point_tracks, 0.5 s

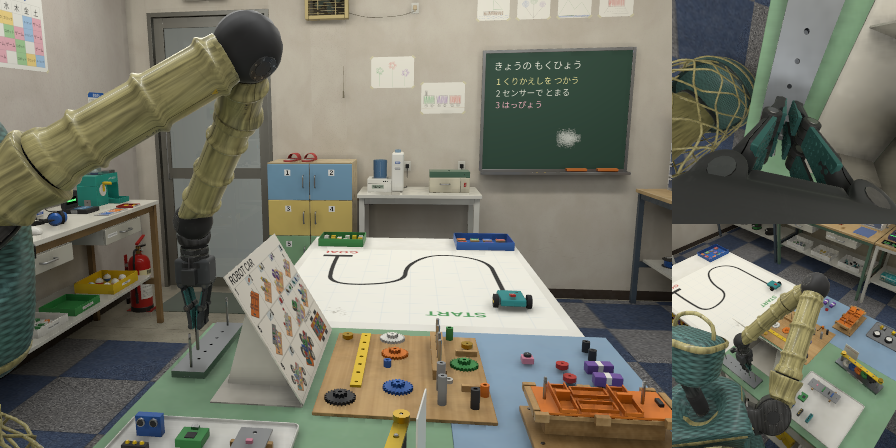R -319 220 1349, 1 98 18, 99 1 -13, 7. Base. Camera 1309, -1 -98 -18
0: (194.6, 267.7, 1.327)
1: (191.8, 317.7, 1.350)
2: (202.8, 318.1, 1.347)
base: (0.000, 0.000, 0.000)

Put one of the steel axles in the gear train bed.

0: (195.2, 273.2, 1.326)
1: (193.8, 323.1, 1.349)
2: (202.1, 323.4, 1.347)
